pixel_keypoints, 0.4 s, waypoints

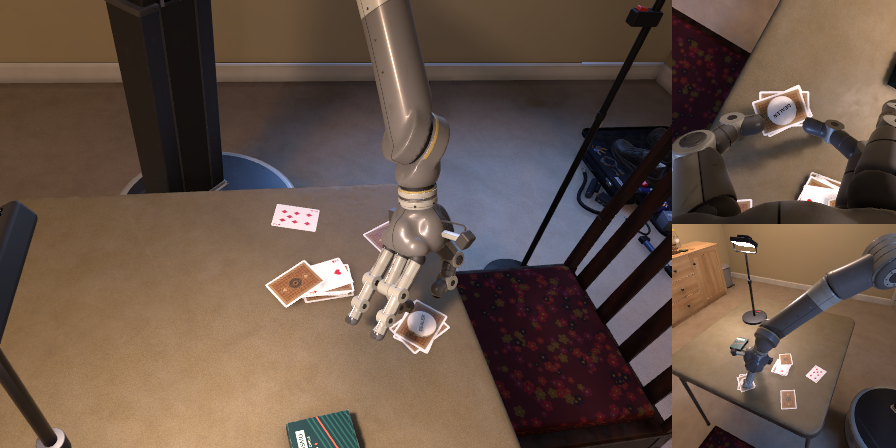R 145 129 903, 10 92 37, -80 30 -52, 46, tips 0 -36 158, 30 124 157, 0 34 160, -30 124 157. Camera 1479, 9 -70 -71

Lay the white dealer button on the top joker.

R565444488592530503543563476t500473517i500501500m500524517r500500500
